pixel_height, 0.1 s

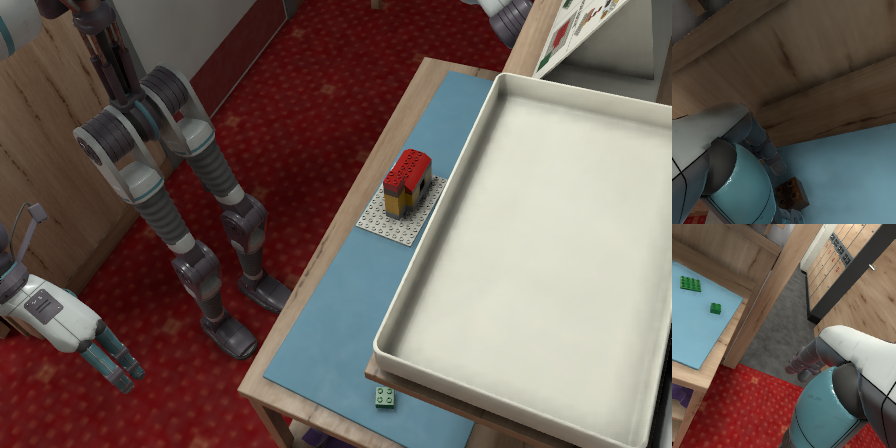R -463 847 412, 1 100 0, 79 -1 -61, 119, tips 21 -14 152, 30 130 154, 6 130 155. L 386 1049 1054, 2 100 0, -100 2 7, 28, tips 21 -25 153, 22 -91 155, 8 -54 93. Base. Camera 1096, -10 80 59, 99 12 0

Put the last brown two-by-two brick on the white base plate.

R100349249t500500500i500500500 L560108037500500499501t500500500i500501500m500500500 B500500500
